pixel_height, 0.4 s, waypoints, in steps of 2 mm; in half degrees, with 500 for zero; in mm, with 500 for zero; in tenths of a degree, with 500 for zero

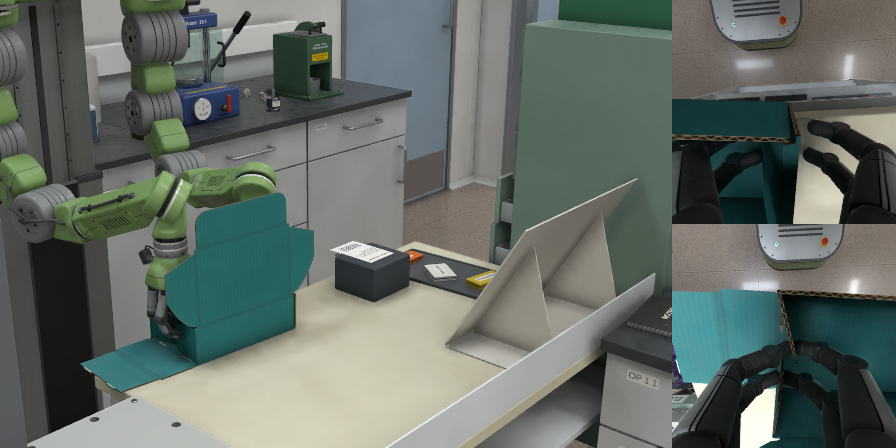R -288 744 1557, 1 100 0, 68 -1 74, 0, tips 19 3 141, 18 18 144, -18 3 140, -18 -11 140. L -153 775 1729, 0 100 0, 73 0 68, 45, tips 19 31 135, 18 -30 134, -18 -30 134, -18 30 138. Base. Camera 1607, 0 33 94, 100 0 0

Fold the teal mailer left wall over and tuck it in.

R174332428500500501500t500506496i500492499m500489494r500512495 L258304418500500500489t500495495i500508494m500509494r500494494 B500500500
